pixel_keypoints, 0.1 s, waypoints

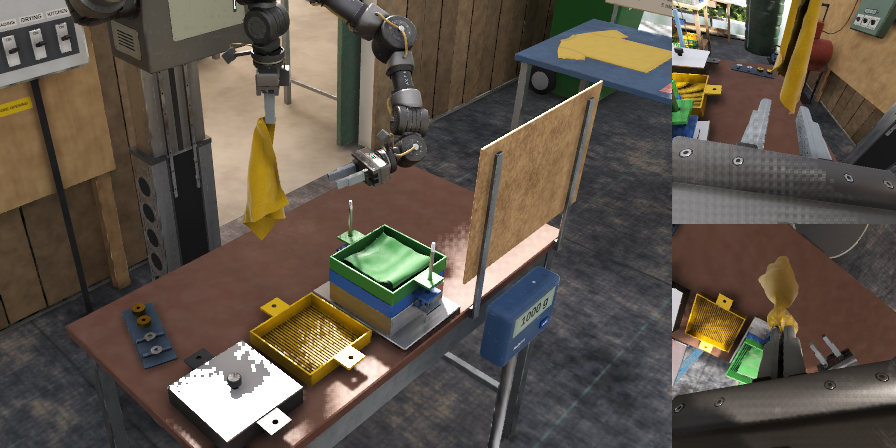R -144 -236 1548, -2 83 56, -2 -56 83, 3. L 2 -107 1719, -88 37 -30, -46 -49 74, 31. Base. Camera 1049, 1 -83 -55

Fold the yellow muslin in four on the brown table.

R432261500435341502433336498 L541418491492433492501447491 B500500500
